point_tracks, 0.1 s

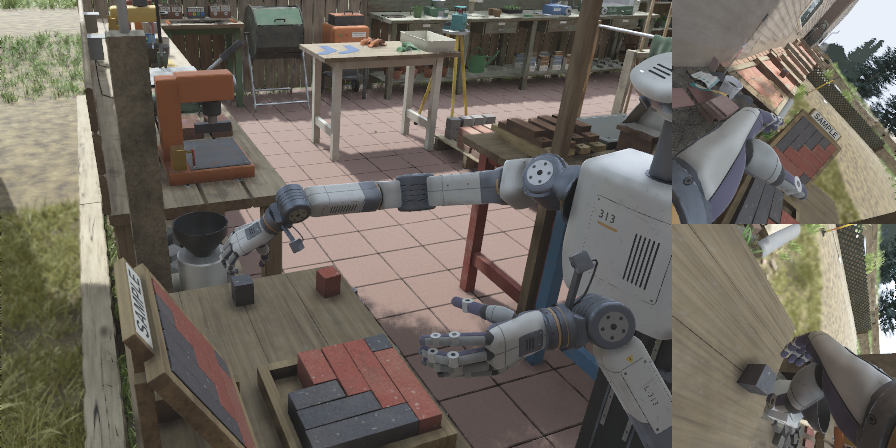R -222 104 1460, -16 63 76, -93 16 -33, 62, tips 15 8 124, 21 85 125, 4 85 126, -12 86 121, -28 88 109. L 158 144 857, -84 -12 52, 52 -40 75, 96, tips 15 12 123, 21 -106 124, 4 -106 125, -13 -107 122, -28 -104 102. Base. Camera 887, 4 -89 -45
0: (248.1, 235.1, 1.369)
1: (261.8, 261.9, 1.474)
2: (229.4, 267.8, 1.447)
3: (0.015, 0.008, 0.124)
4: (0.021, 0.085, 0.125)
5: (0.004, 0.085, 0.126)
6: (-0.012, 0.086, 0.121)
7: (-0.028, 0.088, 0.109)
10: (526.6, 339.5, 0.795)
11: (457.7, 301.6, 0.901)
12: (427.1, 343.5, 0.814)
13: (0.015, 0.012, 0.123)
14: (0.021, -0.106, 0.124)
15: (0.004, -0.106, 0.125)
16: (-0.013, -0.107, 0.122)
17: (-0.028, -0.104, 0.102)
base: (0.000, 0.000, 0.000)

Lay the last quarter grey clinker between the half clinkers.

0: (244.1, 233.8, 1.398)
1: (257.0, 260.4, 1.502)
2: (225.0, 265.6, 1.474)
3: (0.015, 0.008, 0.125)
10: (526.4, 339.8, 0.795)
11: (457.5, 301.9, 0.901)
12: (426.9, 343.7, 0.814)
